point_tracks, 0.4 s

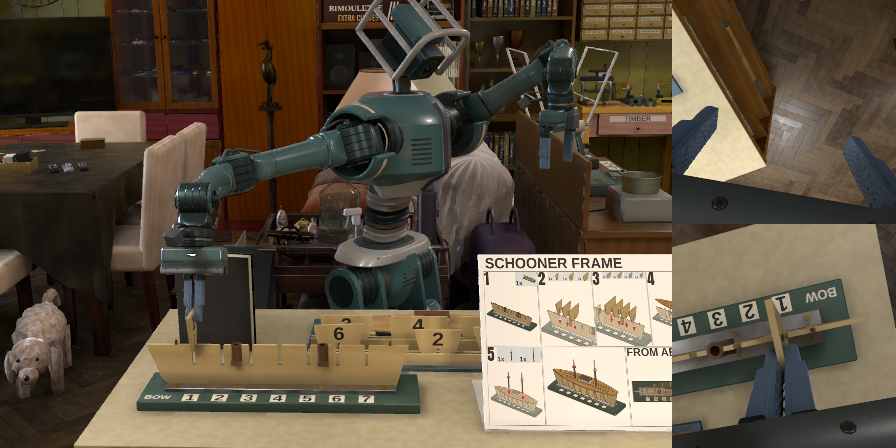R -252 163 1473, 0 100 -10, -100 1 6, 4. L 524 -152 1967, 2 97 25, 64 -20 74, 110. Base. Camera 667, -2 -97 -25
0: (194.1, 247.0, 1.485)
1: (199.7, 314.4, 1.473)
2: (186.4, 314.4, 1.474)
10: (558.1, 108.3, 1.938)
11: (567.5, 155.2, 2.015)
12: (543.0, 162.9, 1.919)
base: (0.000, 0.000, 0.000)

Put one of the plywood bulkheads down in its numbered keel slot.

0: (193.9, 256.9, 1.488)
1: (198.5, 324.2, 1.477)
2: (187.4, 324.1, 1.478)
10: (558.0, 108.4, 1.936)
11: (567.4, 155.3, 2.014)
12: (542.8, 163.1, 1.918)
